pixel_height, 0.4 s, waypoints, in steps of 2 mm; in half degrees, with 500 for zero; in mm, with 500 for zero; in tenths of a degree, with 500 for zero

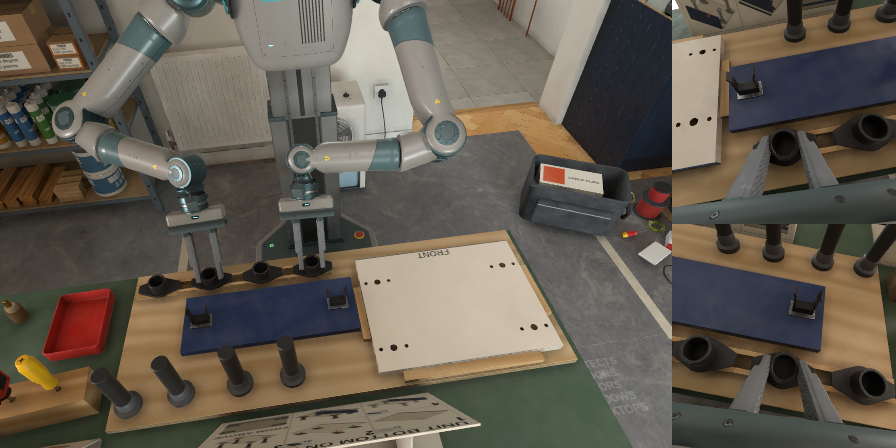R -339 846 638, 10 84 -53, -98 0 -19, 41. L -89 848 670, 5 83 -56, -100 0 -9, 41. Base. Camera 1749, -2 73 69, 100 3 0

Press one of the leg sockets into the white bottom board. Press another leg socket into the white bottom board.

R208272456499501500460 L311259455500502500490 B500500500
